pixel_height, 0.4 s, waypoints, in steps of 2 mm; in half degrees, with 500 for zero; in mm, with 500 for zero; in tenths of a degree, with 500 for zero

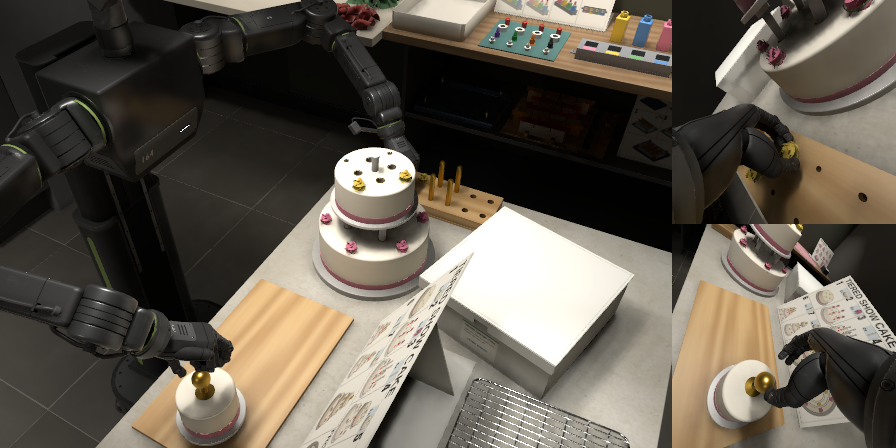R -224 754 523, 0 100 0, 92 0 40, 44, tips 13 11 104, 20 67 105, 5 68 105, -8 34 56, -18 32 50. L 126 868 1102, 0 100 0, -51 0 86, 22, tips 12 -21 105, 20 -55 106, 6 -57 105, -8 -34 56, -18 -33 50. Base. Camera 1811, -2 67 74, 100 2 0

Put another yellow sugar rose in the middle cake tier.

R199364529t500500500m500500500r500500500l500500500 L397183471500500500483t501487497i499504498m499505498r500500497l501500498 B500500500
